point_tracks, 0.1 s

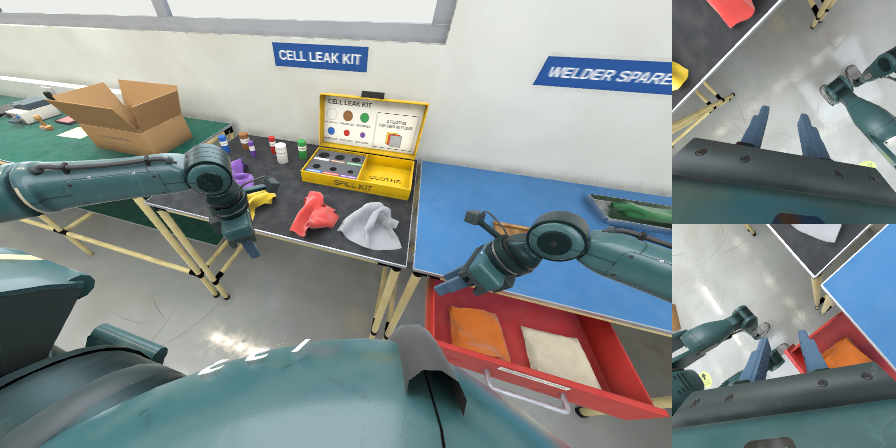R 237 127 481, -41 53 74, 69 -35 63, 40. L -191 46 511, 3 63 78, 39 71 -59, 41. Base. Head 17 46. Camera 1344, 0 -70 -72
0: (498.3, 259.2, 0.392)
1: (439.7, 289.6, 0.462)
2: (450.4, 275.1, 0.500)
10: (230.9, 207.3, 0.418)
11: (253.7, 253.9, 0.493)
12: (249.2, 233.4, 0.529)
base: (0.000, 0.000, 0.000)
head: (0.300, 0.800)

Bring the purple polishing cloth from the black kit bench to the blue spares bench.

0: (498.4, 259.2, 0.392)
1: (439.8, 289.6, 0.462)
2: (450.5, 275.1, 0.500)
10: (231.0, 207.3, 0.418)
11: (253.7, 253.8, 0.493)
12: (249.2, 233.4, 0.529)
base: (0.000, 0.035, 0.000)
